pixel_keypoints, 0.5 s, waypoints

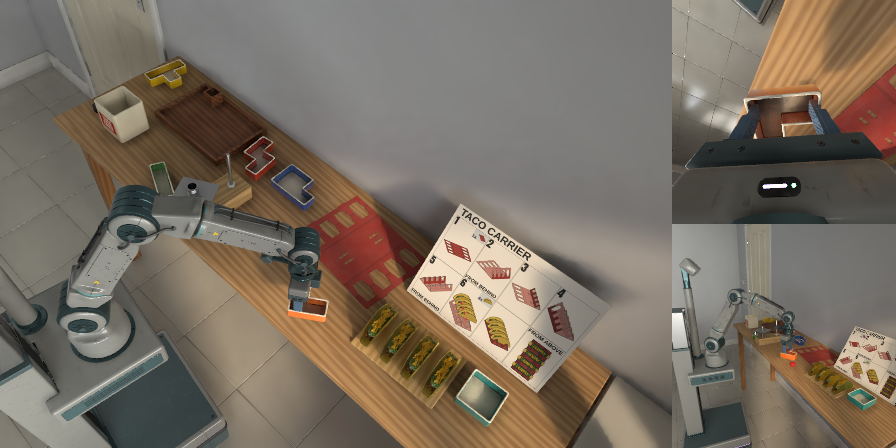R -88 182 1353, -8 59 80, 16 -79 60, 71. Base. Camera 1300, 7 -60 -80

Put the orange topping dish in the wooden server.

R466568500461631498468581501 B508500534
